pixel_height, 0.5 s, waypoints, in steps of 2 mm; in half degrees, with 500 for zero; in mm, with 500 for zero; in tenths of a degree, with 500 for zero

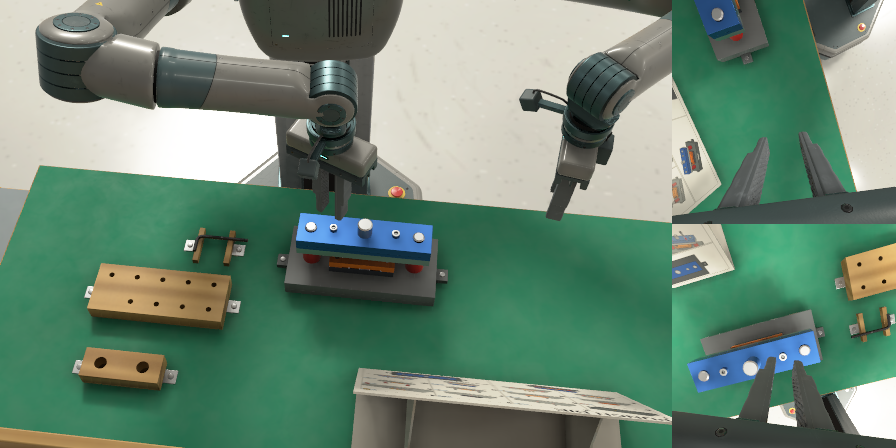R -6 1076 761, 0 100 -1, -87 1 50, 23. L 350 1060 761, 0 100 0, 28 0 96, 41. Base. Camera 2117, 0 83 56, 100 0 0

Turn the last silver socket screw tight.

R275175562500500500537 L556199529 B500500500
